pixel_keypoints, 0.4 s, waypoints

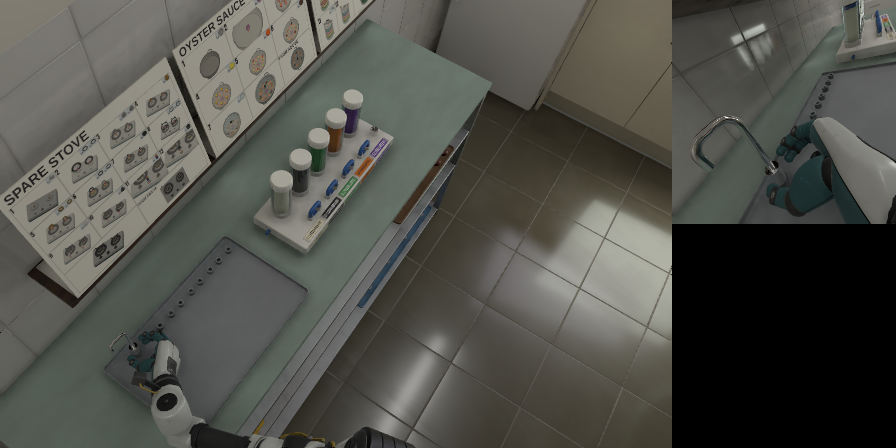R -466 296 1456, -80 -6 59, 42 -77 49, 36, tips 15 21 124, 23 73 125, 7 72 125, -10 40 66, -22 39 59. Base. Camera 1485, 8 -51 -86

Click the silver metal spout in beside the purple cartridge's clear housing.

R333697505293701503308667506t500499500i500501500m500500500r500500500l500500500 B500500500
